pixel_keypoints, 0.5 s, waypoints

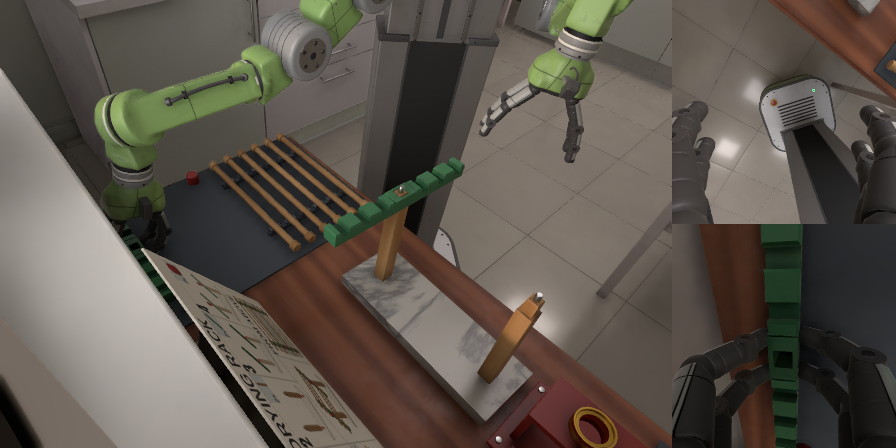R -358 44 801, -24 78 58, 72 -26 64, 20, tips 18 -17 146, 18 18 146, -18 18 146, -18 -17 146. L 333 -150 778, -18 73 66, -94 -32 10, 126, tips 18 74 147, 18 -74 147, -18 -74 147, -18 74 147. Base. Camera 652, 5 -69 -72

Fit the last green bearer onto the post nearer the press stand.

R302429479298517488312510477t500521491i500469484m500468484r500529486 L724272500648351500731389500 B500500500
